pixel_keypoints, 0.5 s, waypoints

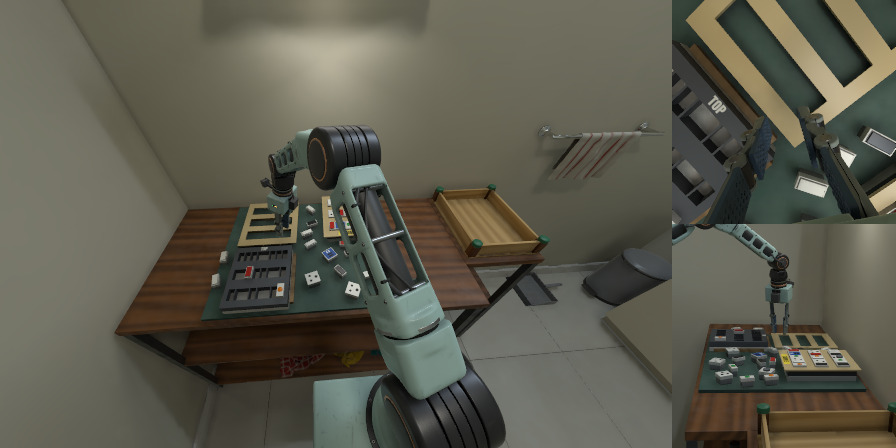R -203 13 854, -17 66 73, 35 -65 67, 33. Base. Camera 710, 0 -71 -70

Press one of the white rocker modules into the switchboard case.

R478442638468472645478464631 B500500500
